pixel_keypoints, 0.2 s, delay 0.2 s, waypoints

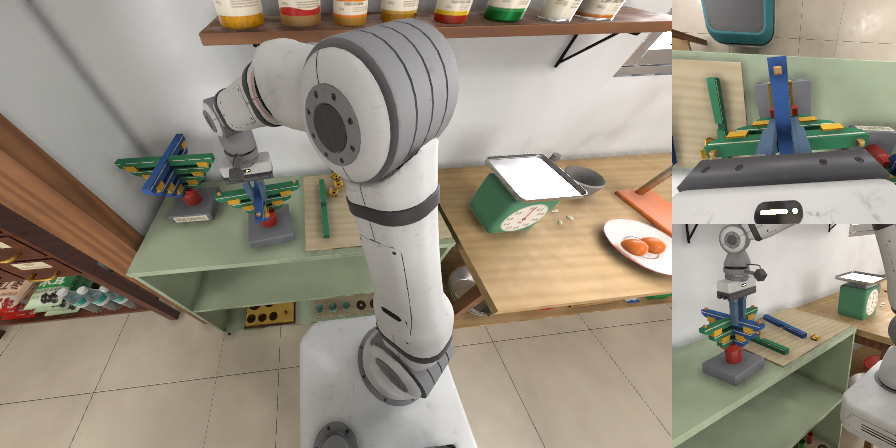R -212 -75 612, -1 62 79, -97 19 -15, 19. Base. Camera 610, 0 -62 -78

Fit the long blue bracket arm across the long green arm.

R408404503431456503413461501 B499500500
